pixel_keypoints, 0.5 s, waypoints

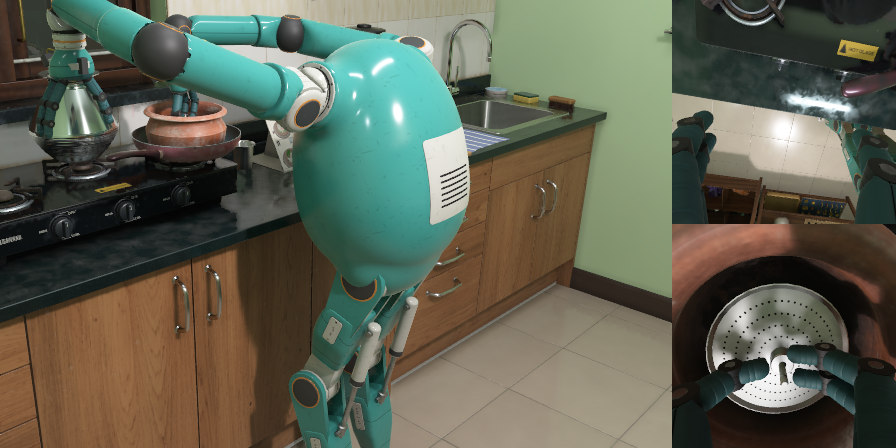R -379 -250 1892, -2 89 45, 14 -44 89, 17, tips 0 -21 130, 12 11 132, -12 15 131. L -511 -199 1491, -3 93 36, 59 -28 76, 126, tips 0 75 145, 12 -74 147, -12 -74 147. Base. Camera 661, 3 -93 -36

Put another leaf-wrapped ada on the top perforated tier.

R369230514366307494376296523t500467516i500535513m500531514 L237258500 B500500500
